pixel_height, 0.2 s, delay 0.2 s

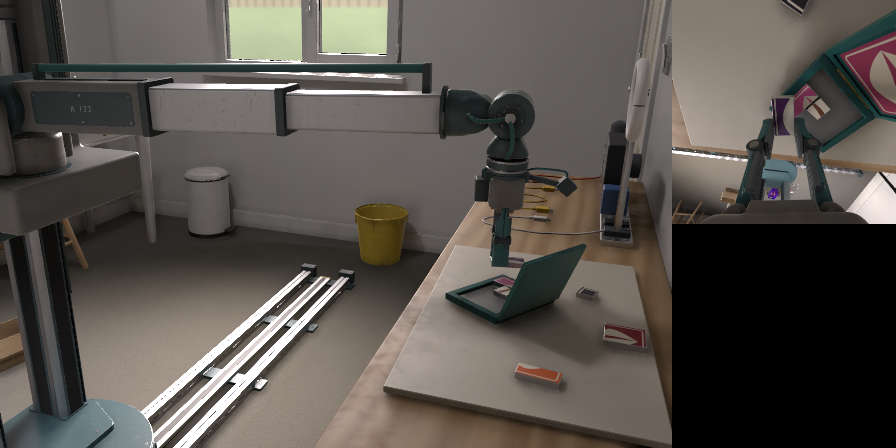R 269 373 948, 1 100 0, -17 0 -98, 25. Base. Camera 440, 0 32 95, 100 0 0

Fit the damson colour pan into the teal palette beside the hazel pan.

R481273050499414501494 B500500500
